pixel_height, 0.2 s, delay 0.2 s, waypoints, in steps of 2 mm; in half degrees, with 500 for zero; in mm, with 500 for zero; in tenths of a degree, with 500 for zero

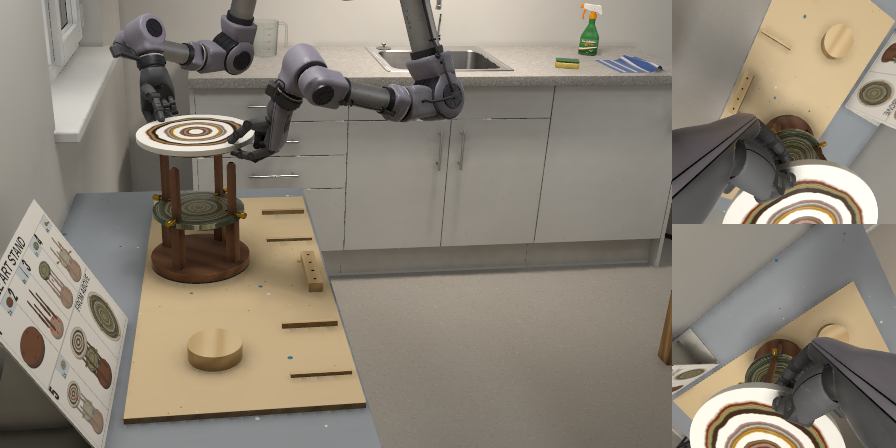R -375 514 1746, 42 37 -83, -16 93 34, 7, tips 15 37 124, 21 58 127, 5 59 124, -12 43 56, -28 40 51. L -191 514 1595, -89 37 25, -36 -93 10, 7, tips 15 -36 124, 21 -58 125, 5 -58 126, -12 -43 55, -28 -40 51. Base. Camera 1629, 1 39 92, 100 -3 0

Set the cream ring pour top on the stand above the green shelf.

R160133544500499500493t506532484i498475488m500488495r500499501l500499501 L235157544498499502493t506469485i499517492m500518491r500501501l500501501 B500501500
